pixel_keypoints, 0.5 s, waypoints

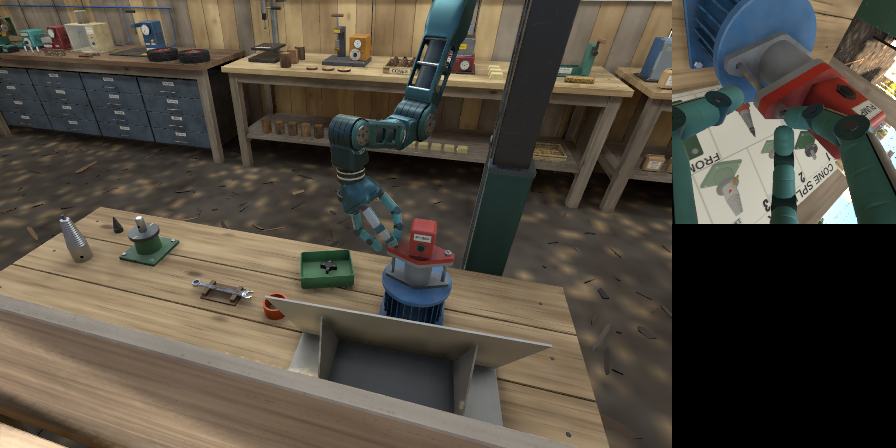R 120 31 806, 59 80 9, 59 -36 -72, 30, tips 0 -46 153, 9 5 151, -12 7 153. Base. Camera 692, -1 -83 -56

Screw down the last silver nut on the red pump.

R524492397546540476562510514t500501500i503502501m500501500 B500500500
